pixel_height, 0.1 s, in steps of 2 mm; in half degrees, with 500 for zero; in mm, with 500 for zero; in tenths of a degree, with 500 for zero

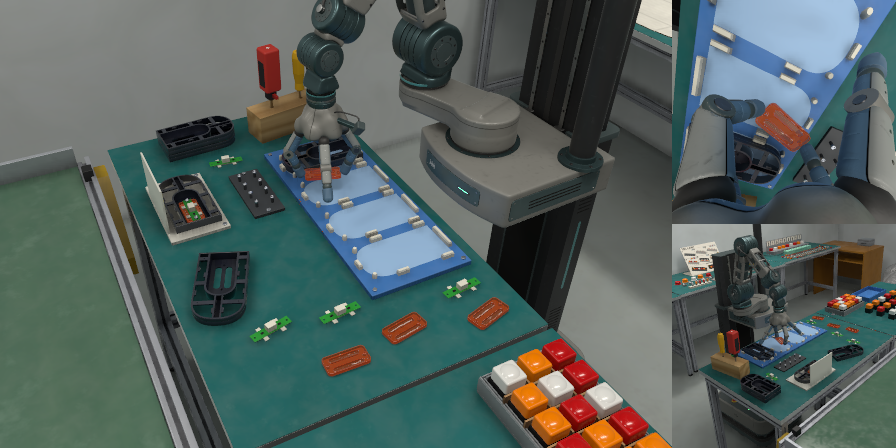R -36 804 1204, 0 100 -1, -99 0 -11, 74, tips 0 -46 157, 116 0 145, 0 47 158, -116 0 145. Base. Camera 1675, -1 62 78, 100 1 0

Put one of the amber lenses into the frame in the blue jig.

R325154435501485500485t500502499i500500500m500496499r500500500 B500500500
